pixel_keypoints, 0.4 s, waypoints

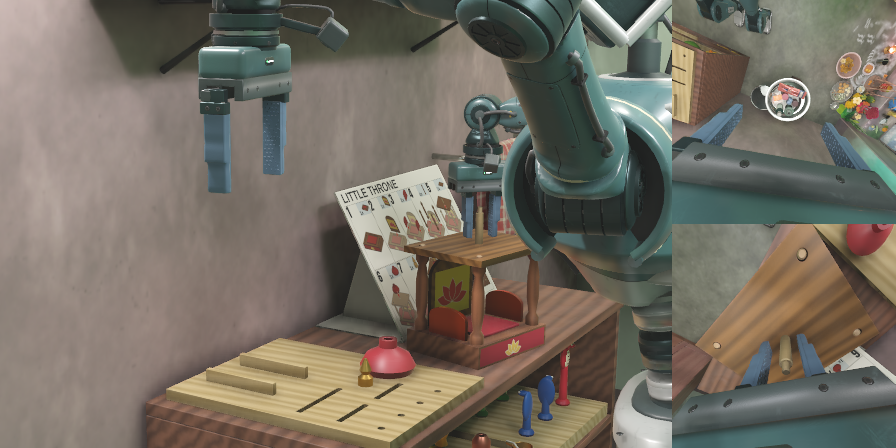R 255 11 1983, -1 98 20, -96 5 -27, 36. L -86 -52 1093, 0 98 20, -36 18 -91, 110. Base. Camera 1403, 0 -98 -20

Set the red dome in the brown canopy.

R642358491655458491625460491 L410234500 B500500500
